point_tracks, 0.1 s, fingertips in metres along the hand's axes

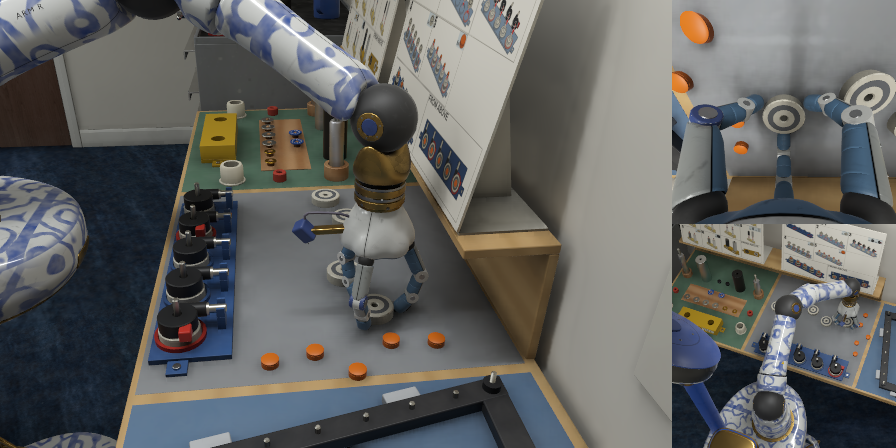R 49 104 764, -1 88 48, 38 -44 81, 52, tips 0 -34 146, 29 17 146, -30 17 146. Base. Camera 479, 1 -87 -49
0: (377.0, 222.1, 0.706)
1: (362.9, 318.8, 0.735)
2: (381.3, 288.2, 0.794)
3 thumb: (0.000, -0.034, 0.146)
4 index: (0.029, 0.017, 0.146)
5 middle: (-0.030, 0.017, 0.146)
base: (0.000, 0.000, 0.000)

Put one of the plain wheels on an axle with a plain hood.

0: (377.0, 222.0, 0.706)
1: (364.1, 316.9, 0.738)
2: (380.3, 289.8, 0.790)
3 thumb: (0.000, -0.030, 0.146)
4 index: (0.025, 0.015, 0.146)
5 middle: (-0.026, 0.015, 0.146)
